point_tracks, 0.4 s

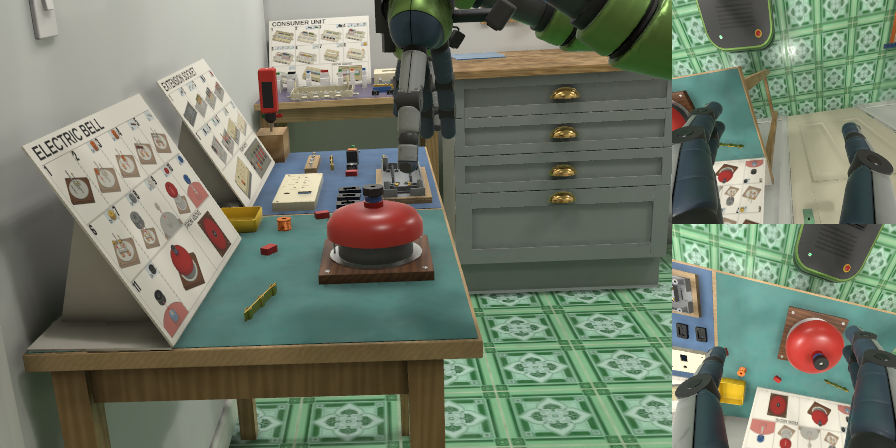R 124 -175 1276, 6 95 30, 26 28 -93, 126, tips 0 -75 146, 12 74 147, -12 74 147. L 85 -82 768, 6 95 30, -29 30 -91, 126, tips 0 75 145, 12 -74 147, -12 -74 147. Base. Camera 1255, -6 -95 -30
0: (410.0, 36.9, 1.240)
1: (397.1, 107.1, 1.344)
2: (429.0, 120.8, 1.208)
3: (0.000, -0.075, 0.146)
4: (0.012, 0.074, 0.147)
5: (-0.012, 0.074, 0.147)
10: (419.6, 9.3, 0.733)
11: (406.9, 154.8, 0.702)
12: (436.2, 123.7, 0.835)
13: (0.000, 0.075, 0.145)
14: (0.012, -0.074, 0.147)
15: (-0.012, -0.074, 0.147)
base: (0.000, 0.000, 0.000)

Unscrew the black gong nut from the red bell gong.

0: (410.0, 36.9, 1.241)
1: (397.1, 107.2, 1.345)
2: (429.0, 120.6, 1.209)
10: (419.7, 8.9, 0.734)
11: (406.9, 154.0, 0.703)
12: (436.2, 123.5, 0.835)
base: (-0.014, 0.077, 0.062)
